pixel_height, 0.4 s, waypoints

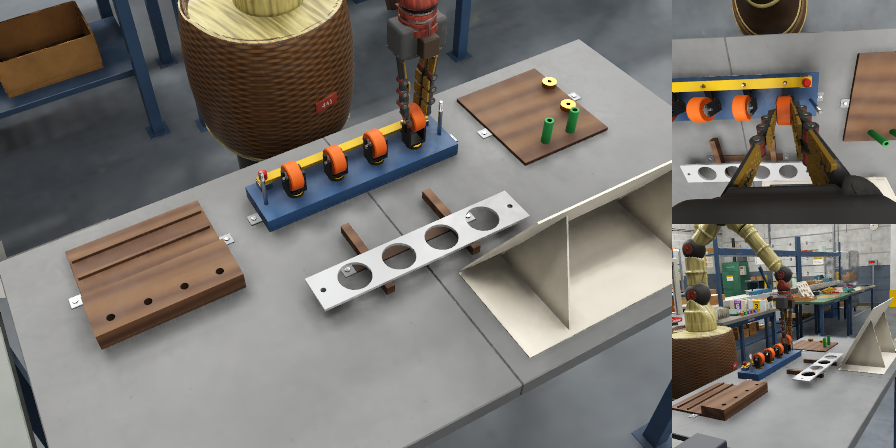R 96 863 1087, -1 100 0, 88 1 47, 24. Camera 992, -4 73 68, 100 5 0

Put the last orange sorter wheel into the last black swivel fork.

R413113105500500500490
